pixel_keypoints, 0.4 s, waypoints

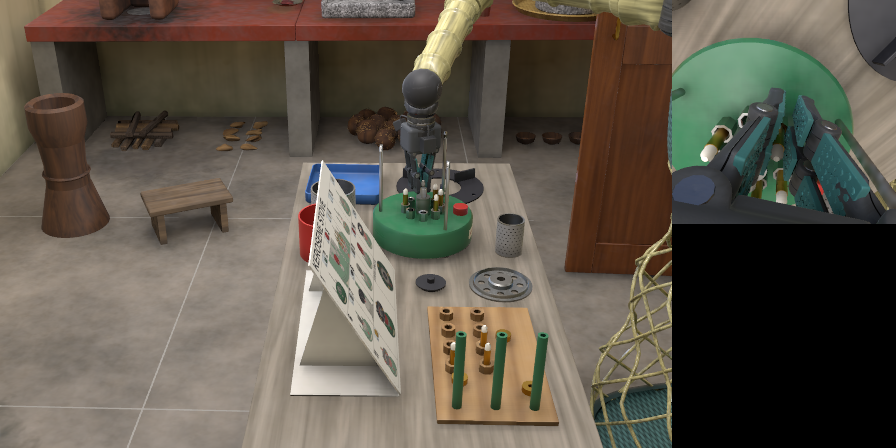R 195 -97 1954, 2 88 47, 94 -18 30, 11. Camera 943, -2 -88 -47

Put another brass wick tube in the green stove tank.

R583369501578441502586439500
